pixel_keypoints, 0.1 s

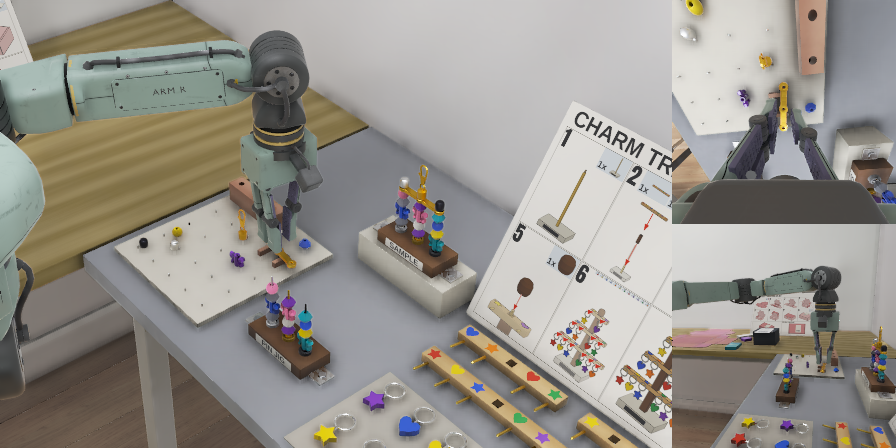R -75 8 1436, -3 79 61, 83 -32 45, 17. Base. Camera 935, 2 -79 -61

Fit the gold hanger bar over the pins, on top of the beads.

R442404504 B500500500
